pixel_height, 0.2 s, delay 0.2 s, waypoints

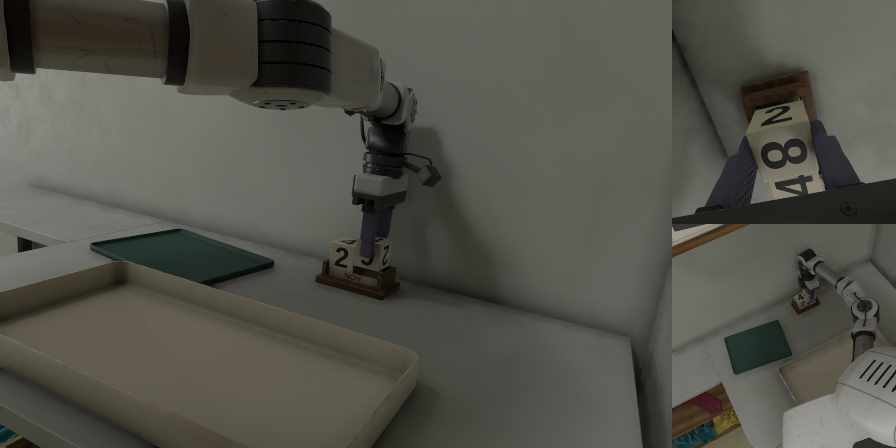R 85 226 823, -1 100 -1, -47 -1 -88, 44. Base. Camera 299, 2 23 97, 100 -10 0

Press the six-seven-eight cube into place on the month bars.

R373248070500500498491 B500500500
